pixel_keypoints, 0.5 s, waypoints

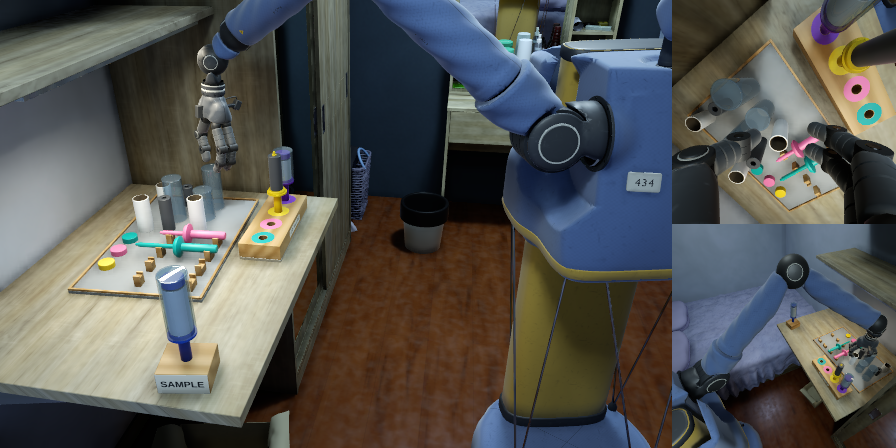R -328 -174 1581, -8 90 44, 66 38 -65, 59, tips 0 -41 177, 15 40 178, -15 40 178. Base. Camera 1658, -2 -88 -48

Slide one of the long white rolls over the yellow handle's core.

R360376501351431502366448498t500499500m500500500 B500500500
